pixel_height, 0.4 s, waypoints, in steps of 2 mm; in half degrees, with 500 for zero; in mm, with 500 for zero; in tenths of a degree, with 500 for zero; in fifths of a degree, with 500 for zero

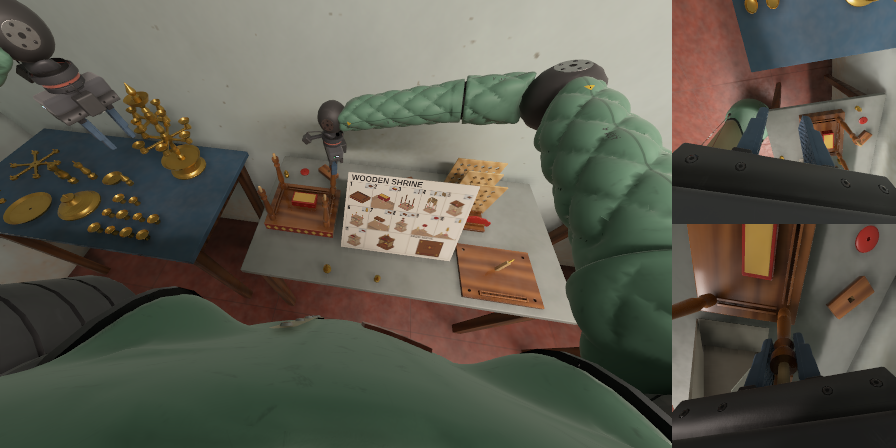R -9 613 610, 0 100 0, -23 0 97, 25. L -523 359 457, 0 100 0, 52 0 86, 40. Base. Head 9 59. Camera 1591, 0 86 51, 100 0 0

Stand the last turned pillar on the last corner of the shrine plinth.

R332169484500500501476 L118137616499500501500 B500500500 E500498
